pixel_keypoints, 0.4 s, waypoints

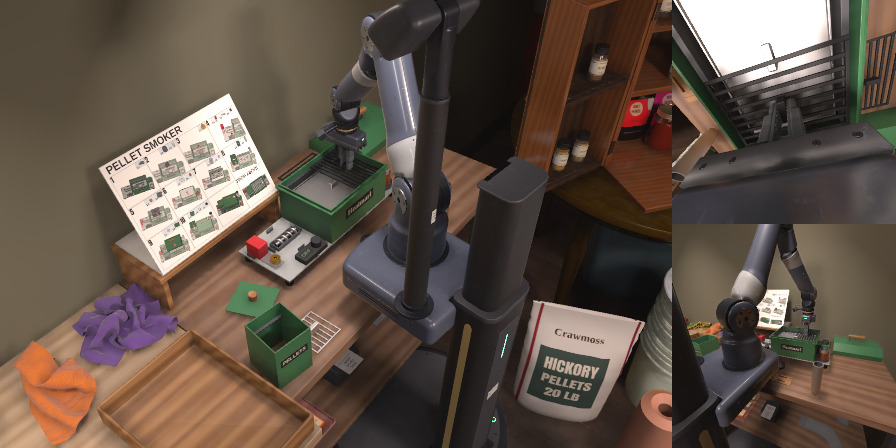R 30 -176 1881, 2 75 66, -79 -40 47, 12. Base. Camera 1278, -1 -75 -66

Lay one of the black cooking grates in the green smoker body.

R509357500516414498503405502 B500500500
